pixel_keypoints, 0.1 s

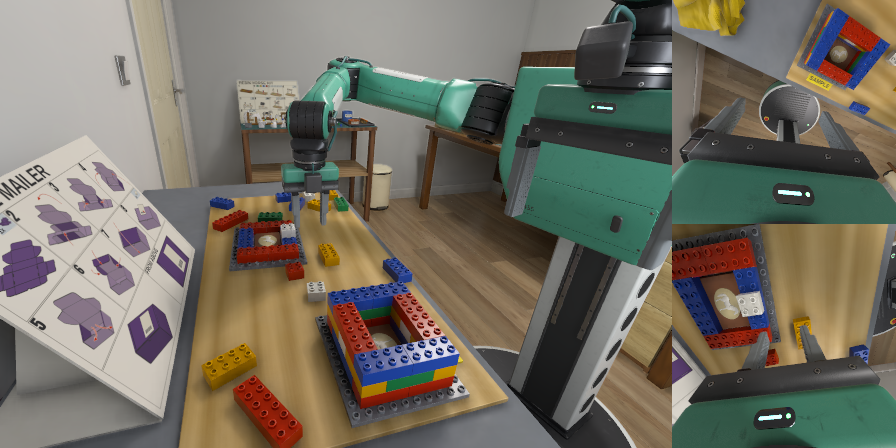R -56 -9 730, -3 91 42, 97 -8 24, 46. L 226 1 319, -2 91 42, -51 -37 77, 110. Base. Camera 389, 3 -91 -42

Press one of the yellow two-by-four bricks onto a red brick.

R488427483472510483502506485 L784297500 B500500500
